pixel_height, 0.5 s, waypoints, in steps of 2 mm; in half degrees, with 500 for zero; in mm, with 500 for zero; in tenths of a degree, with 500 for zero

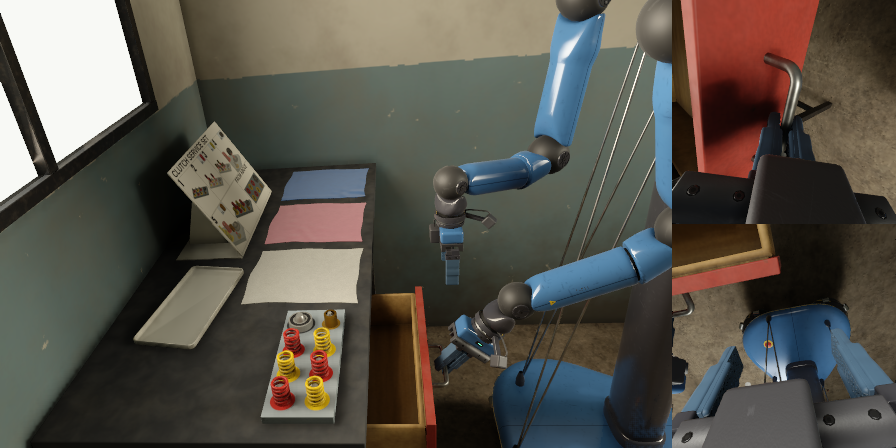R 207 715 1056, 0 100 0, 8 0 100, 94. L 156 835 857, -65 76 5, 76 65 -6, 10. Base. Camera 1545, -5 48 88, 100 9 0

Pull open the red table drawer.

R449266415 L451365354500500499490 B500500500
